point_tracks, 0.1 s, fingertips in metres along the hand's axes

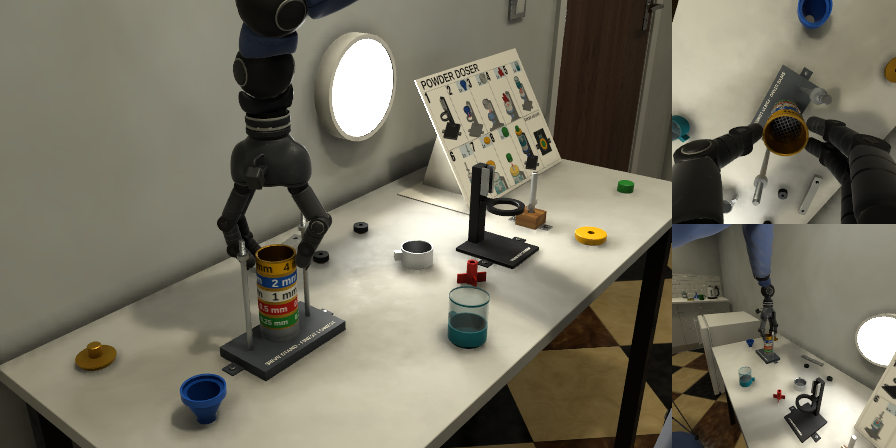R -84 41 1027, 3 91 41, -97 -8 24, 55, tips 0 -39 176, 15 39 178, -15 38 178. Base. Camera 604, -2 -91 -41
0: (270.6, 172.7, 0.978)
1: (301.1, 254.0, 1.018)
2: (251.4, 249.4, 1.036)
3 thumb: (0.000, -0.039, 0.176)
4 index: (0.015, 0.039, 0.178)
5 middle: (-0.015, 0.038, 0.178)
base: (0.000, 0.000, 0.000)

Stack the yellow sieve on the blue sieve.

0: (270.5, 172.7, 0.978)
1: (302.6, 254.1, 1.018)
2: (249.7, 249.3, 1.037)
3 thumb: (0.000, -0.042, 0.176)
4 index: (0.015, 0.041, 0.178)
5 middle: (-0.015, 0.040, 0.178)
